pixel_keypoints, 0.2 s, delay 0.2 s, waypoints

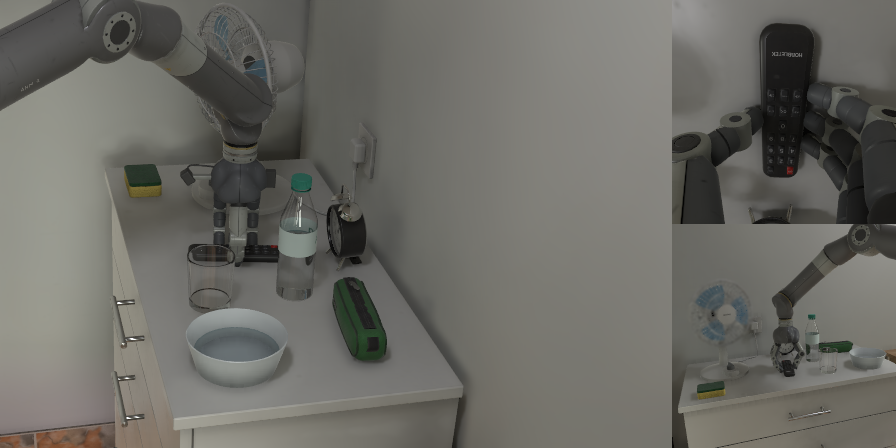R -182 39 2038, -8 90 44, -10 -44 89, 39, tips 0 -33 175, 30 30 178, 0 30 178, -30 30 178. Camera 967, 7 -90 -44

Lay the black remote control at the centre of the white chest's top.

R411418492408517495408501489t500523492i500488497m500487497r500487497
